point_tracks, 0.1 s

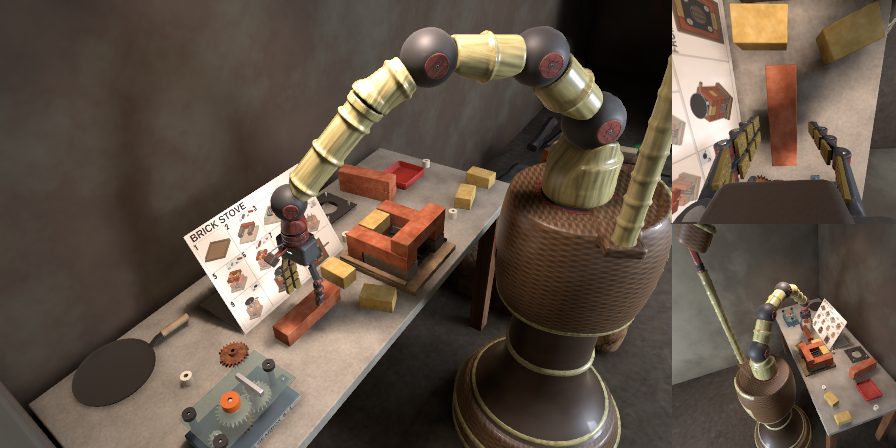R -78 173 1215, 10 80 60, 77 32 -55, 78. Base. Camera 949, -9 -80 -59
0: (298.1, 255.1, 1.143)
1: (290.9, 282.9, 1.242)
2: (319.2, 298.2, 1.188)
base: (0.000, 0.000, 0.000)

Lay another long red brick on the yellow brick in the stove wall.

0: (298.1, 256.5, 1.145)
1: (290.5, 284.2, 1.244)
2: (318.8, 299.6, 1.190)
